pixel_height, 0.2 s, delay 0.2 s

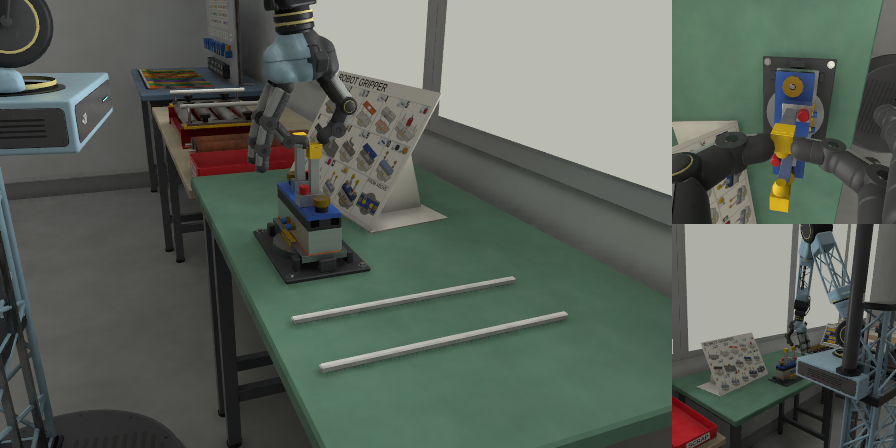R -36 214 907, 14 99 3, -93 15 -34, 14, tips 0 -21 159, 30 95 176, 0 16 161, -30 95 177. Base. Camera 423, 0 36 93, 100 -1 0

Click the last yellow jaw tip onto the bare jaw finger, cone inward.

R312142211500500500506t500496500i500500500m500504500r500500500 B500500500
